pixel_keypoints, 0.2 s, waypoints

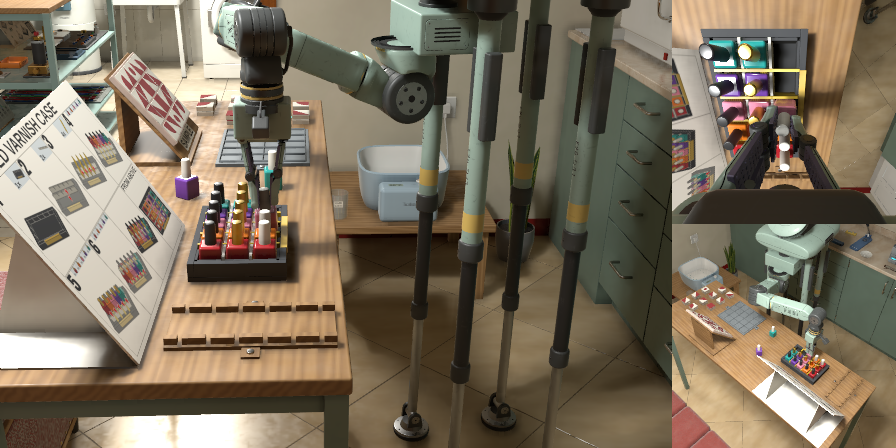R -110 -48 1266, -1 92 39, 100 -1 4, 15. Base. Camera 562, 1 -92 -40

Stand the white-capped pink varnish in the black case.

R427335498420449498438448498 B500500500
